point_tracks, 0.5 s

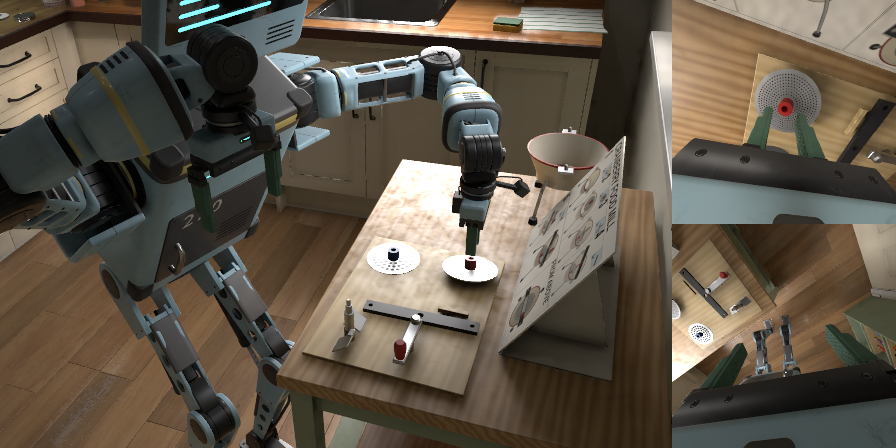R -130 -28 898, 4 84 55, -67 43 -61, 110. L 281 41 1330, 4 84 54, -32 53 -79, 32. Base. Camera 853, -4 -84 -55
0: (230.5, 123.6, 0.832)
1: (275.5, 184.5, 0.938)
2: (204.8, 223.2, 0.859)
10: (475.9, 192.6, 1.265)
11: (469.5, 250.1, 1.310)
12: (473.5, 236.2, 1.351)
base: (0.000, 0.000, 0.000)

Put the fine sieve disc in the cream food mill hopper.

10: (477.5, 197.5, 1.290)
11: (469.4, 256.4, 1.318)
12: (472.8, 245.5, 1.363)
